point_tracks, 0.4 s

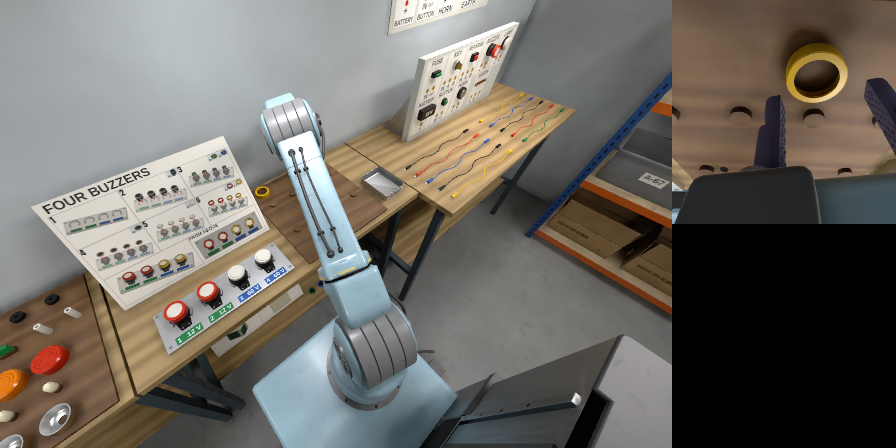R -151 -185 949, 0 64 77, 57 -63 53, 57. Base. Camera 1466, 0 -64 -77
0: (288.1, 141.7, 0.857)
1: (285.6, 177.0, 0.929)
2: (299.7, 165.6, 0.969)
base: (0.000, 0.000, 0.000)

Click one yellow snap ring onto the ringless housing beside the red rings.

0: (288.9, 147.2, 0.873)
1: (286.4, 181.5, 0.944)
2: (300.2, 170.0, 0.985)
